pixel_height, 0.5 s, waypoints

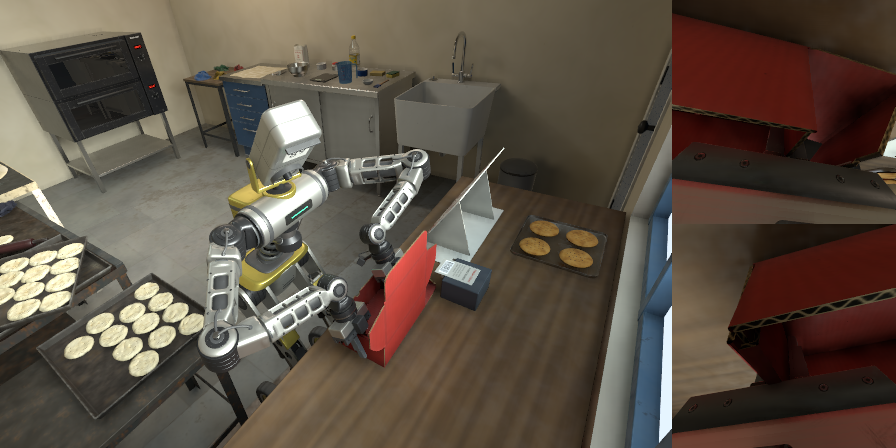R 3 843 608, 33 92 -23, 58 0 81, 13. L 135 834 806, 40 87 -29, 60 -1 80, 3. Base. Camera 865, -5 57 82, 100 9 0

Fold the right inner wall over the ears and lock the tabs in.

R364350019498501499487 L402290032501500499511
